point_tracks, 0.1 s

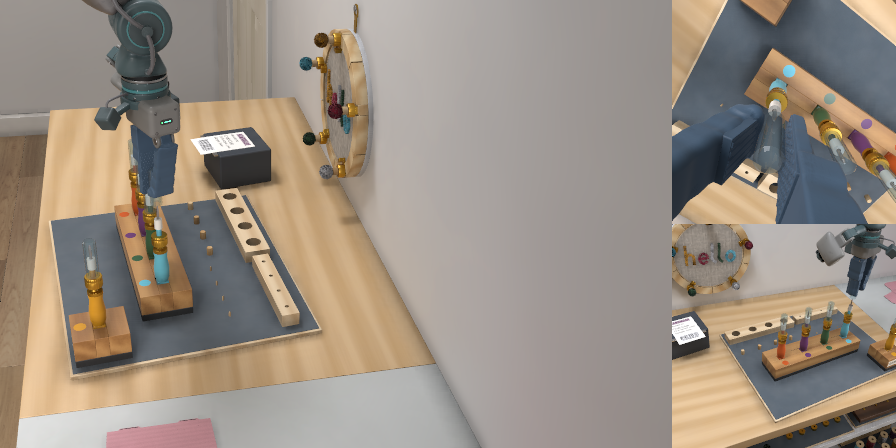R -273 -58 1266, -4 86 51, -60 -43 67, 16. Base. Camera 822, 4 -86 -51
0: (145.8, 109.2, 1.205)
1: (157.2, 189.1, 1.253)
2: (145.9, 179.4, 1.278)
base: (0.000, 0.000, 0.000)

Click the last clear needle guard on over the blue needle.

0: (146.3, 114.7, 1.209)
1: (155.2, 191.9, 1.262)
2: (148.9, 186.4, 1.276)
